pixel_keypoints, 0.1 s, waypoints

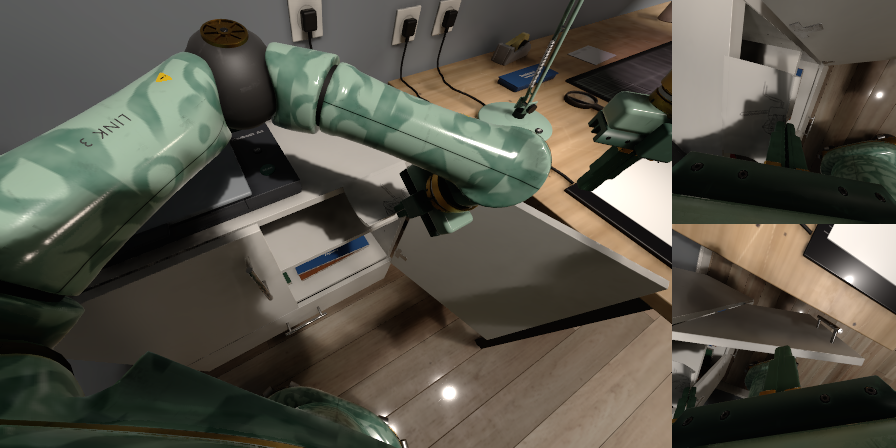R 400 -68 378, 0 56 83, 93 31 -21, 0. L 126 -27 451, -23 16 96, 43 90 -4, 2. Camera 1150, 0 -55 -83

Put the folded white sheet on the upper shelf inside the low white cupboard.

R840326498742431501760437498 L604468575566494557563482556
